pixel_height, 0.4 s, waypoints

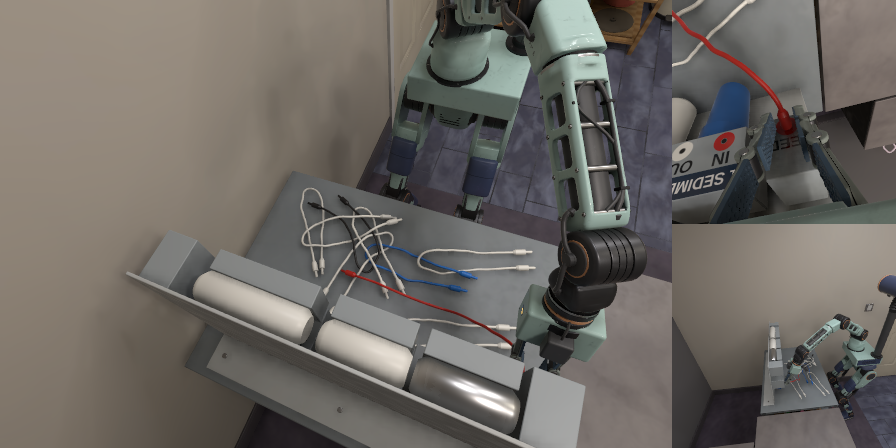R 207 732 87, -15 92 -37, 92 -1 -39, 26. Base. Camera 948, -12 87 47, 99 14 0

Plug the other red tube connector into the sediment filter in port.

R518359240500504499495 B500500500
